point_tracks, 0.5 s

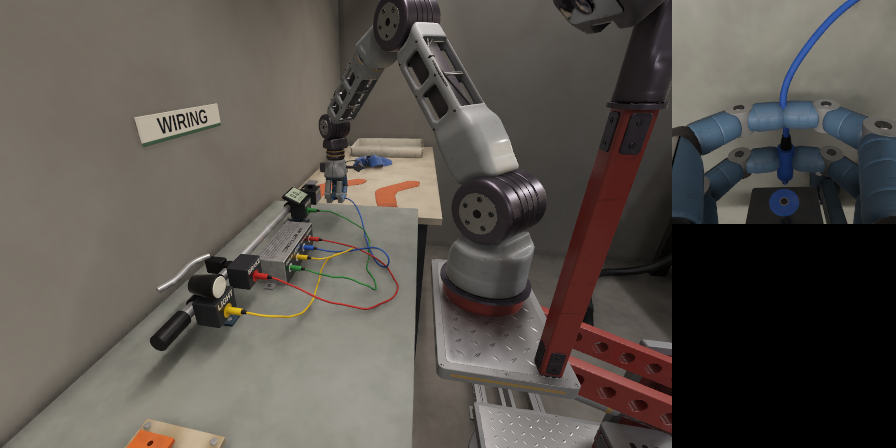R 4 -76 1117, 4 91 42, -23 41 -88, 0, tips 18 -5 128, 18 5 129, -18 11 128, -18 -10 128. Base. Camera 469, -3 -91 -42
0: (335.0, 166.3, 1.067)
1: (337.0, 199.7, 1.126)
2: (335.6, 201.7, 1.108)
3: (0.018, -0.005, 0.128)
4: (0.018, 0.005, 0.129)
5: (-0.018, 0.011, 0.128)
6: (-0.018, -0.010, 0.128)
base: (0.000, 0.000, 0.000)

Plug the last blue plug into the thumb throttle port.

0: (329.2, 165.7, 1.072)
1: (331.1, 198.9, 1.131)
2: (329.9, 201.0, 1.114)
3: (0.019, 0.014, 0.112)
4: (0.018, -0.026, 0.100)
5: (-0.018, -0.021, 0.103)
6: (-0.018, 0.021, 0.103)
